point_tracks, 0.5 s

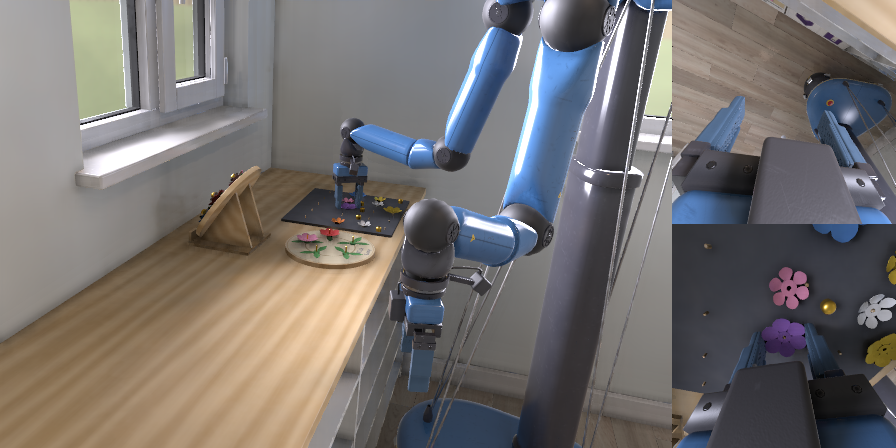R 36 -61 1844, -6 94 35, 96 -4 26, 51. L 119 211 925, -6 94 35, 0 -35 94, 94. Base. Camera 603, 6 -94 -35
0: (349.7, 164.4, 1.802)
1: (335.7, 203.2, 1.835)
2: (358.1, 202.5, 1.853)
10: (421.8, 291.0, 0.884)
11: (409.0, 342.1, 0.979)
12: (417.9, 384.3, 0.872)
base: (0.000, 0.000, 0.000)

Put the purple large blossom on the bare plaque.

0: (350.1, 159.0, 1.788)
1: (336.7, 198.1, 1.820)
2: (358.0, 197.5, 1.838)
